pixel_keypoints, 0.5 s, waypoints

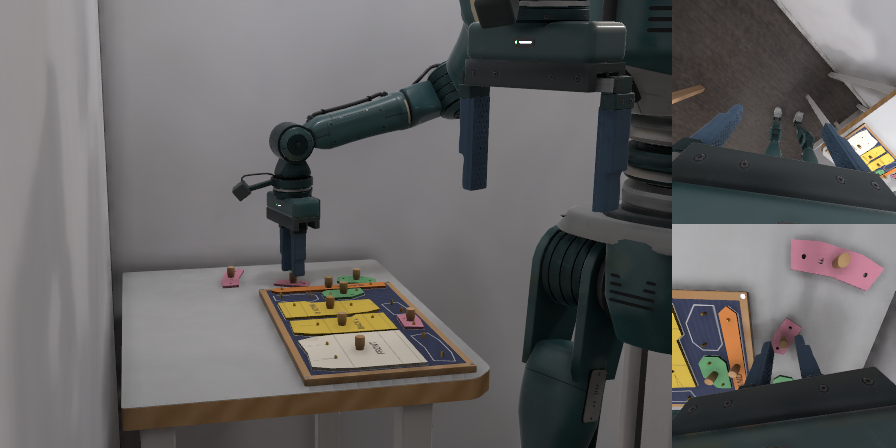R -72 70 1525, 0 98 22, -46 -19 87, 30. L 153 -31 698, 0 98 21, -67 -16 73, 110. Base. Camera 423, 0 -98 -21

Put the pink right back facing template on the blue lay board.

R456465501459571510454568493
